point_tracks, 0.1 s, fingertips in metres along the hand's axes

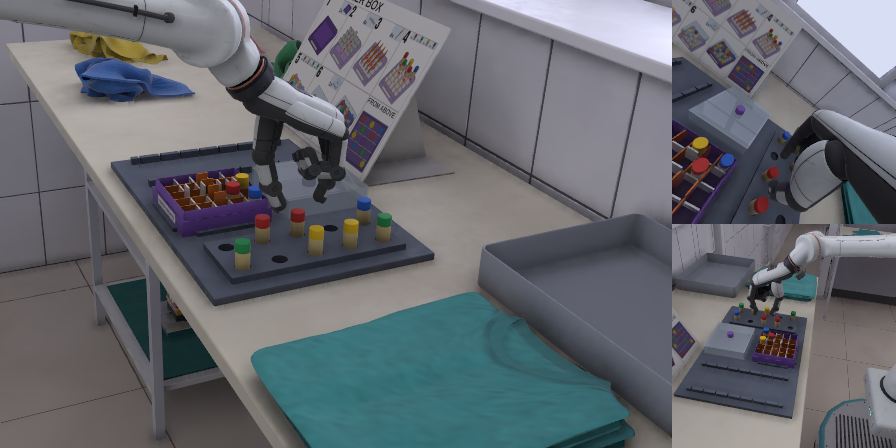R -51 -43 1262, -2 89 45, 88 -20 43, 25, tips 21 34 177, 22 99 178, 9 62 105, -14 57 94, -30 56 85. Base. Camera 1460, 5 -90 -43
0: (299.6, 113.1, 1.207)
1: (284.9, 195.9, 1.252)
2: (313.5, 190.1, 1.271)
3 thumb: (0.021, 0.034, 0.177)
4 index: (0.022, 0.099, 0.178)
5 middle: (0.009, 0.062, 0.105)
6 ring: (-0.014, 0.057, 0.094)
7 little: (-0.030, 0.056, 0.085)
base: (0.000, 0.000, 0.000)

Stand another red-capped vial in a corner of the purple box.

0: (299.3, 115.0, 1.209)
1: (285.8, 197.3, 1.254)
2: (312.1, 192.0, 1.272)
3 thumb: (0.021, 0.039, 0.177)
4 index: (0.022, 0.096, 0.178)
5 middle: (0.009, 0.062, 0.104)
7 little: (-0.030, 0.055, 0.084)
base: (0.000, 0.000, 0.001)
